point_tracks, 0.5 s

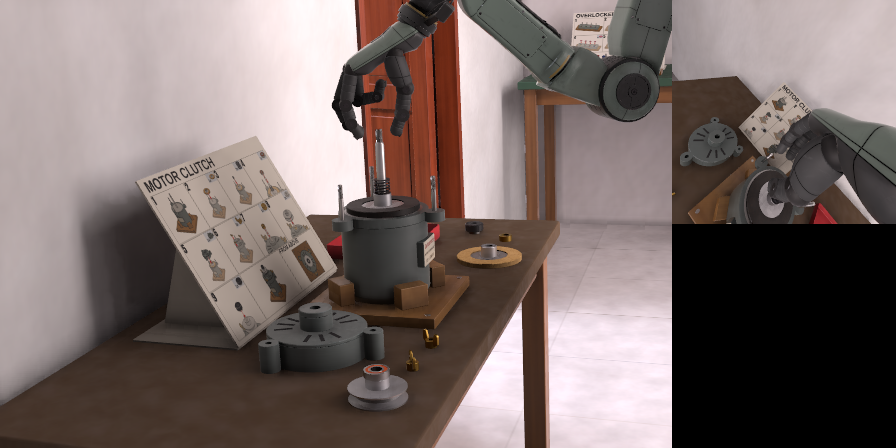R 64 -155 1537, 6 97 23, -100 4 9, 41, tips 20 26 149, 30 85 150, 8 86 150, -13 48 79. Camera 539, -7 -97 -24
0: (371.7, 48.5, 1.509)
1: (394.9, 124.2, 1.534)
2: (356.4, 126.2, 1.540)
3: (0.020, 0.026, 0.149)
4: (0.030, 0.085, 0.150)
5: (0.008, 0.086, 0.150)
6: (-0.013, 0.048, 0.079)

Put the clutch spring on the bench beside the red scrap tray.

0: (372.4, 45.2, 1.566)
1: (395.3, 118.0, 1.592)
2: (358.1, 120.1, 1.598)
3: (0.020, 0.025, 0.149)
4: (0.030, 0.086, 0.151)
